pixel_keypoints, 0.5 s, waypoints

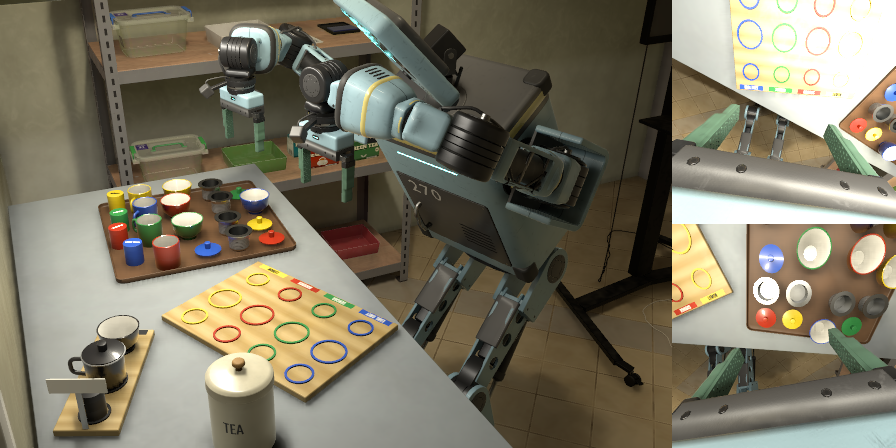R -218 -201 1741, 0 88 47, -67 -34 65, 110. L -20 -75 1427, 0 89 47, -67 -34 66, 110. Base. Camera 1654, 0 -89 -46

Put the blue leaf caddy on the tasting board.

R405300500424384500392362500 L488355500468427500512457500 B513442641
